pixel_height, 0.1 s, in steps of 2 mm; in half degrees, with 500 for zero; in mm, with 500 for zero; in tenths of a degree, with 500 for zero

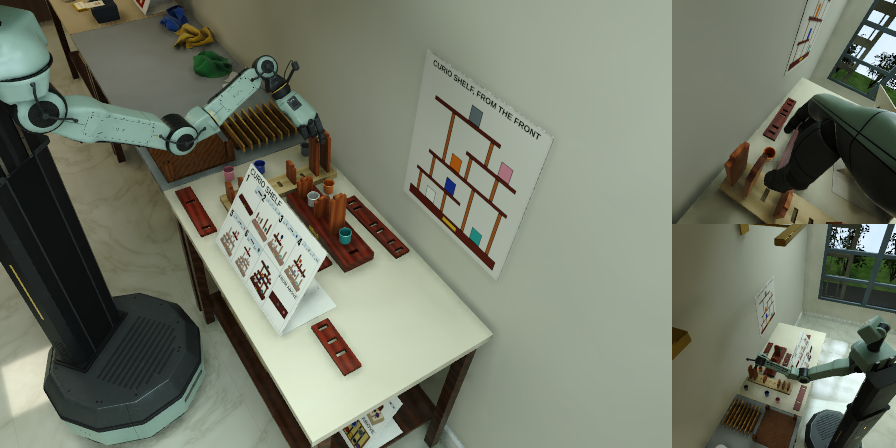R -40 1105 1491, 24 95 19, 64 -1 -77, 52, tips 20 8 149, 20 105 150, 8 52 89, -14 49 79. Base. Camera 2111, 3 72 70, 100 -4 0

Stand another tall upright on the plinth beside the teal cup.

R309130499503513498501t500500500i500500500m500500500r500500500 B500500500
